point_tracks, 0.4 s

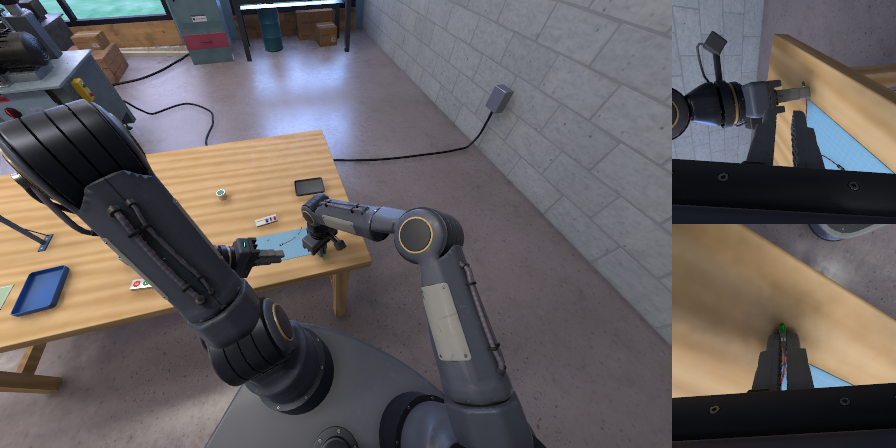R -48 95 829, 0 60 80, -66 60 -45, 4. L -159 90 673, 77 3 63, -48 68 55, 13. Camera 1534, 0 -60 -80
0: (319.0, 230.8, 0.733)
1: (323.2, 248.8, 0.834)
2: (318.2, 253.5, 0.823)
10: (231.4, 258.3, 0.597)
11: (274.8, 259.4, 0.682)
12: (279.1, 252.0, 0.663)

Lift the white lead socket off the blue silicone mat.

0: (322.6, 225.4, 0.725)
1: (322.3, 247.0, 0.820)
2: (317.8, 250.2, 0.810)
10: (233.4, 258.1, 0.600)
11: (276.3, 259.2, 0.685)
12: (280.6, 251.9, 0.667)
